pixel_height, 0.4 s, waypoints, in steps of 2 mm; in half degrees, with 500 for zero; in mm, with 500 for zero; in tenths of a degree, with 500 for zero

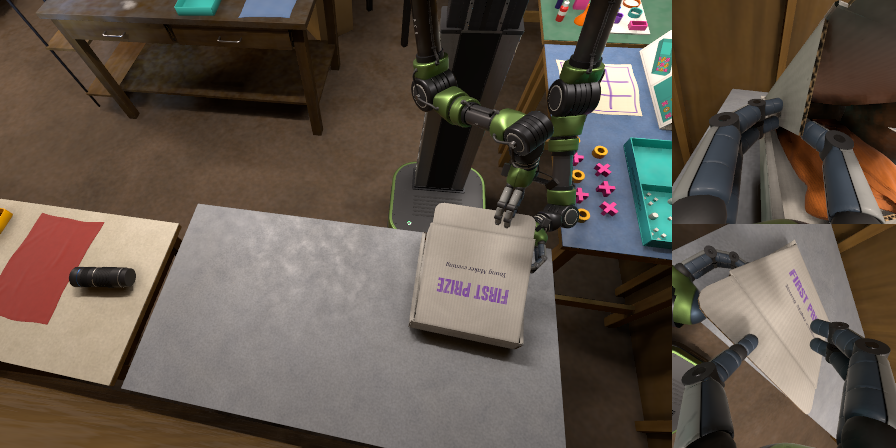R 369 889 478, -17 79 -59, -58 -57 -58, 57, tips 0 -38 145, 12 37 147, -12 37 146. L 439 1031 393, -41 -9 -91, -90 -8 42, 0, tips 0 5 143, 12 -9 145, -12 -11 146. Base. Camera 1943, -8 88 47, 100 9 0

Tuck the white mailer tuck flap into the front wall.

R505217520500501500501t500499500i500500500m500501500 L523265456501499500500t500482489i500515492m500522490 B500500500
